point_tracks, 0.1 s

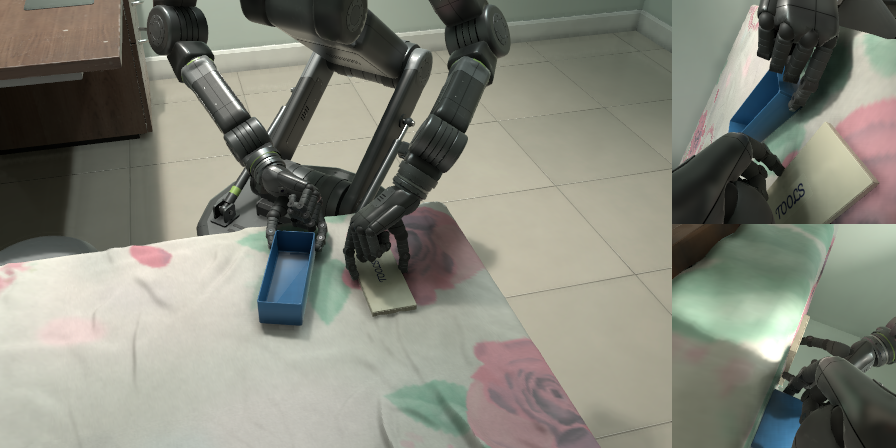R -69 32 1143, -8 86 -51, 100 5 -7, 39, tips 15 11 124, 15 86 126, 7 44 65, -10 41 58, -21 40 52. L 66 72 1102, 7 95 29, 97 -13 19, 45, tips 13 -4 124, 15 -83 126, 6 -44 65, -10 -40 57, -22 -41 52. Camera 1257, 0 -80 -60
0: (301.4, 182.6, 1.205)
1: (276.3, 241.0, 1.145)
2: (311.5, 242.9, 1.142)
3: (0.015, 0.011, 0.124)
4: (0.015, 0.086, 0.126)
5: (0.007, 0.044, 0.065)
6: (-0.010, 0.041, 0.058)
7: (-0.021, 0.040, 0.052)
10: (371.6, 195.7, 1.067)
11: (394.8, 264.7, 1.108)
12: (356.3, 270.4, 1.096)
13: (0.013, -0.004, 0.124)
14: (0.015, -0.083, 0.126)
15: (0.006, -0.044, 0.065)
16: (-0.010, -0.040, 0.057)
17: (-0.022, -0.041, 0.052)

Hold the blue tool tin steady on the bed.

0: (301.4, 182.7, 1.204)
1: (280.6, 241.3, 1.145)
2: (307.1, 242.8, 1.142)
3: (0.016, 0.028, 0.123)
4: (0.017, 0.069, 0.125)
5: (0.007, 0.045, 0.063)
6: (-0.011, 0.042, 0.057)
10: (371.8, 196.6, 1.069)
11: (390.5, 266.1, 1.109)
12: (360.7, 270.5, 1.099)
13: (0.016, -0.024, 0.124)
14: (0.017, -0.066, 0.124)
15: (0.006, -0.045, 0.063)
16: (-0.010, -0.041, 0.057)
17: (-0.021, -0.041, 0.051)
